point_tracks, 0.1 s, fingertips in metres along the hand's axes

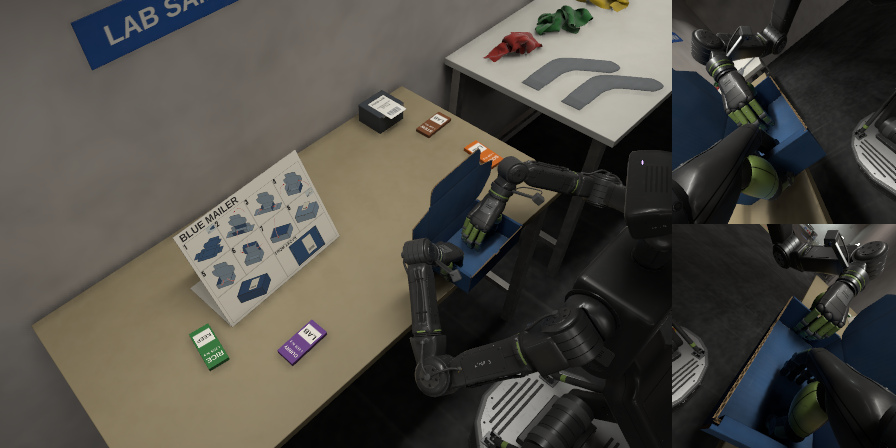R 430 45 1669, 6 65 76, -72 55 -42, 58, tips 14 10 124, 22 84 125, 5 84 125, -13 86 122, -28 88 109. L 318 141 1586, 15 64 75, -72 59 -36, 3, tips 15 -37 124, 21 -55 125, 5 -55 125, -13 -54 122, -28 -54 110. Base. Camera 2186, -7 -65 -76
0: (488.9, 211.1, 1.578)
1: (491.2, 231.1, 1.685)
2: (474.5, 246.2, 1.652)
3 thumb: (0.014, 0.010, 0.124)
4 index: (0.022, 0.084, 0.125)
5 middle: (0.005, 0.084, 0.125)
6 ring: (-0.013, 0.086, 0.122)
7 little: (-0.028, 0.088, 0.109)
10: (449.9, 247.4, 1.496)
11: (447.2, 276.5, 1.582)
12: (452.6, 271.3, 1.590)
13 thumb: (0.015, -0.037, 0.124)
14 index: (0.021, -0.055, 0.125)
15 middle: (0.005, -0.055, 0.125)
16 ring: (-0.013, -0.054, 0.122)
17 little: (-0.028, -0.054, 0.110)
base: (0.000, 0.000, 0.000)

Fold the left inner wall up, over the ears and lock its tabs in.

0: (488.2, 214.2, 1.589)
1: (491.5, 233.1, 1.697)
2: (474.2, 249.0, 1.664)
3 thumb: (0.015, 0.009, 0.124)
4 index: (0.021, 0.085, 0.125)
5 middle: (0.004, 0.086, 0.126)
7 little: (-0.028, 0.087, 0.109)
10: (449.6, 246.3, 1.491)
11: (448.4, 275.2, 1.577)
12: (453.0, 270.6, 1.584)
13 thumb: (0.022, -0.079, 0.099)
14 index: (0.019, -0.031, 0.113)
15 middle: (0.005, -0.044, 0.119)
16 ring: (-0.012, -0.048, 0.119)
17 little: (-0.026, -0.050, 0.109)
